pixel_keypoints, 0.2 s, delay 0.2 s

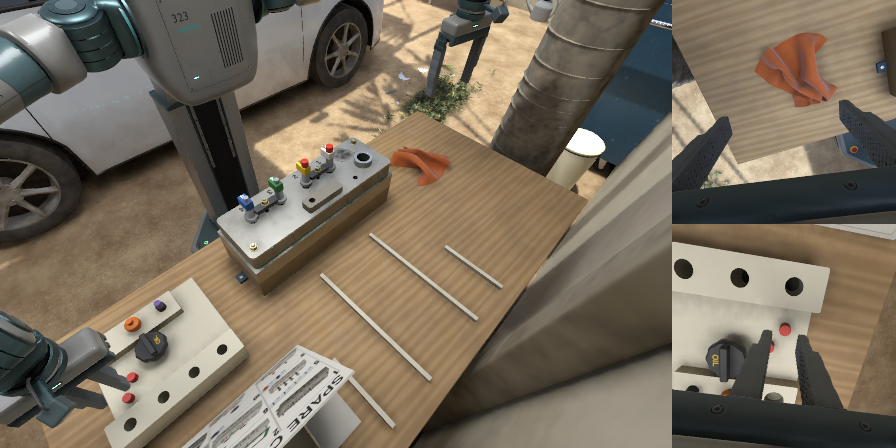R -395 295 550, -2 60 80, -72 55 -43, 29. L 308 -383 859, -1 61 79, -83 43 -35, 128. Base. Camera 1482, 1 -61 -79

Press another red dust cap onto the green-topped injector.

R239732536294738529267769529 L625220500591302500629280500 B500500500
